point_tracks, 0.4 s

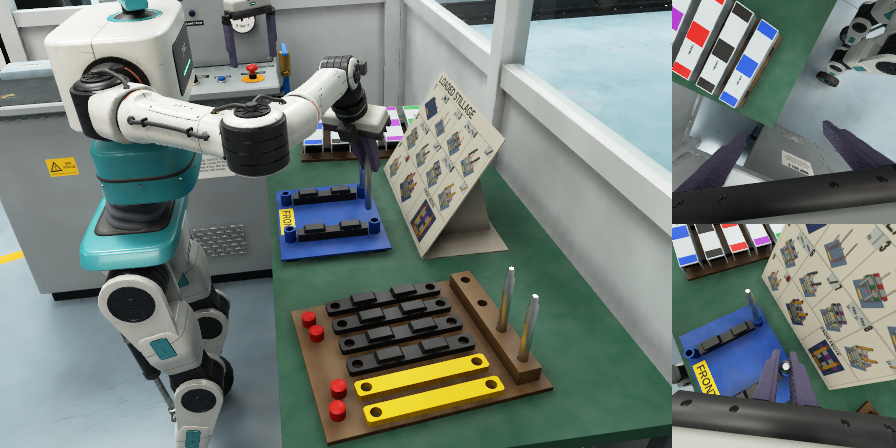R 74 -130 1194, 26 52 81, 87 24 -44, 15. L -238 -483 1615, 4 84 54, -74 39 -55, 128. Base. Camera 1539, -4 -84 -55
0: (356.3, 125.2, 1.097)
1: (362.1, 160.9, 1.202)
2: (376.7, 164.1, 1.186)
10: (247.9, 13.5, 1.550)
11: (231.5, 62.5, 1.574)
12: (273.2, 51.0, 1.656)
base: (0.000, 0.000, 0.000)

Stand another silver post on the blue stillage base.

0: (321.3, 116.5, 1.138)
1: (325.4, 152.1, 1.243)
2: (334.2, 152.7, 1.239)
10: (247.8, 13.3, 1.550)
11: (231.5, 62.3, 1.574)
12: (273.2, 50.8, 1.656)
